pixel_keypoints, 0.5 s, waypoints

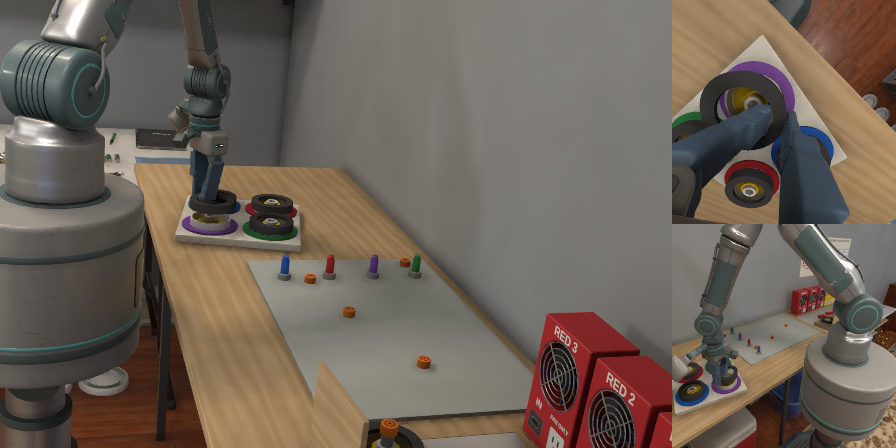R -289 -62 1871, -11 94 33, -64 -32 70, 16. Base. Camera 676, 11 -94 -33

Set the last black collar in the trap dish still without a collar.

R367378501366461504361457499 B500500500
